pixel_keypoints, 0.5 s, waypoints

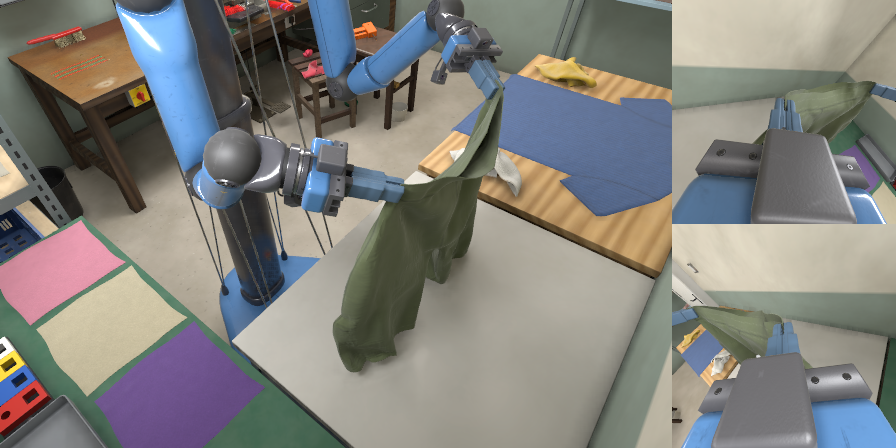R 80 -48 611, 97 18 15, -7 83 -55, 3. L 285 -244 790, 27 84 -46, -94 12 -33, 3. Base. Camera 1047, -3 -69 -72

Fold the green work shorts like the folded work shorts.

R467390444557406439557421442 L631203462657265456665265454 B500500500
